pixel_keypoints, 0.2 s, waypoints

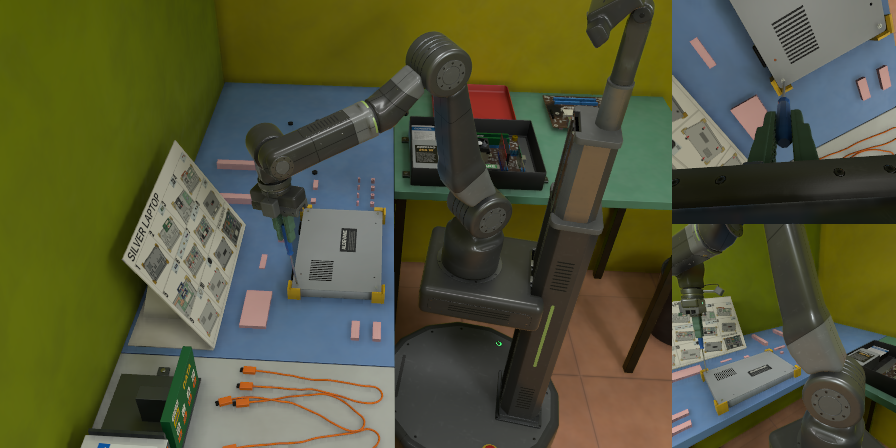R -109 24 1480, 12 80 58, 89 17 -43, 13. Base. Camera 1151, 0 -76 -65

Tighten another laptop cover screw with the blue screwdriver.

R441445500445516496456514504 B500500500
